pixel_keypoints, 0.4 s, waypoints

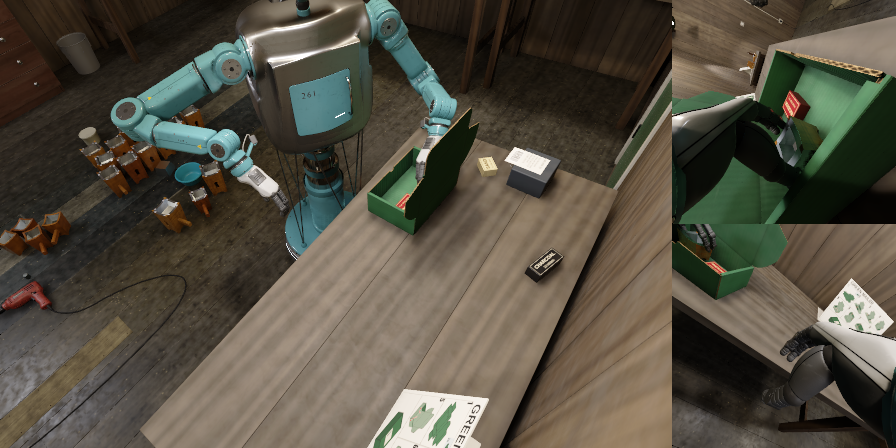R -176 -57 1172, 16 57 80, 74 47 -48, 62, tips 15 8 124, 21 86 125, 4 85 125. L 304 -138 1280, 31 83 46, 68 -53 50, 76, tips 15 -1 125, 21 -92 126, 4 -93 125. Base. Camera 1804, -9 -61 -79

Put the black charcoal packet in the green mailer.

R426428500429459502450480498t500500500i500500500m500500500 L593344451609388455593409460t500500500i500500500m500500500
